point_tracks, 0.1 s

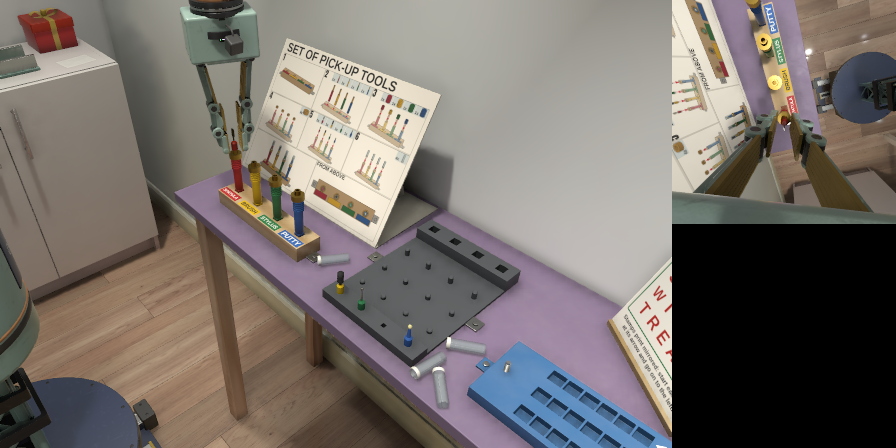R -199 -167 1048, 0 81 59, -94 20 -27, 23. Camera 637, 1 -80 -59
0: (225.1, 77.3, 0.978)
1: (243.5, 135.4, 1.054)
2: (221.6, 138.9, 1.042)

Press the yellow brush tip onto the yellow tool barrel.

0: (223.9, 67.0, 0.966)
1: (242.7, 126.5, 1.043)
2: (220.4, 129.9, 1.031)
